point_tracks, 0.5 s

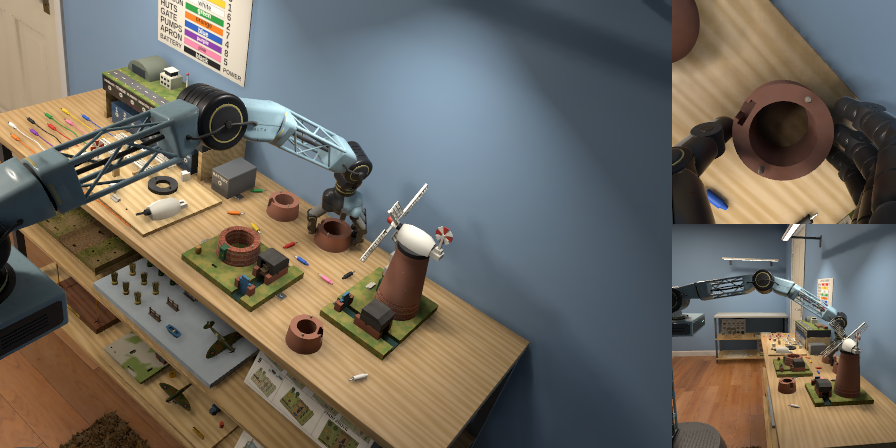R -4 18 1797, -17 64 75, 99 10 13, 101, tips 0 -64 176, 30 61 178, 0 60 178, -30 60 178. Base. Camera 1106, 18 -79 -58
0: (340.9, 201.9, 1.707)
1: (313.1, 227.3, 1.789)
2: (354.2, 231.4, 1.805)
3: (0.000, -0.064, 0.176)
4: (0.030, 0.061, 0.178)
5: (0.000, 0.060, 0.178)
6: (-0.030, 0.060, 0.178)
base: (0.000, 0.000, 0.000)

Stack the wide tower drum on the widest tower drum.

0: (340.9, 201.9, 1.707)
1: (316.5, 227.6, 1.790)
2: (350.9, 231.1, 1.804)
3: (0.000, -0.048, 0.176)
4: (0.030, 0.046, 0.178)
5: (0.000, 0.049, 0.178)
6: (-0.030, 0.045, 0.177)
